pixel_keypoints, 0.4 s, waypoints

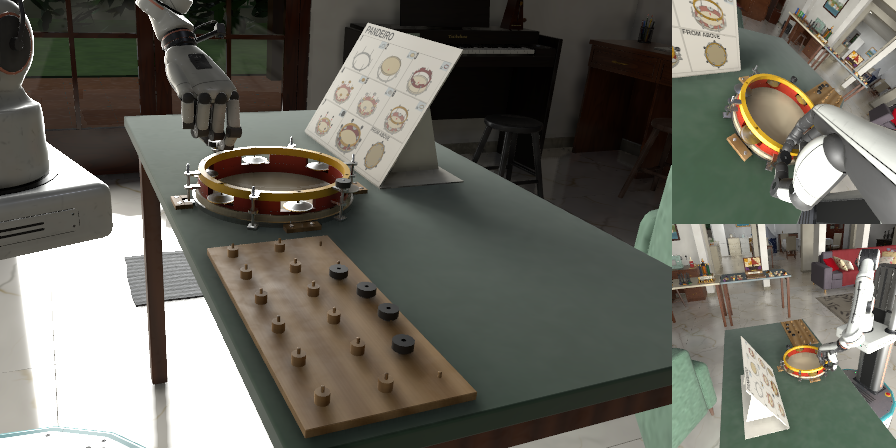R -233 -143 1282, -6 92 39, 66 32 -68, 9, tips 24 44 154, 25 86 157, 9 62 90, -14 58 81, -31 59 73. Base. Camera 426, 6 -92 -38

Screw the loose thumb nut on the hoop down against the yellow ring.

R377294502379385502376389502t501509497i502492496m500502498r499503498l500501499 B500500500
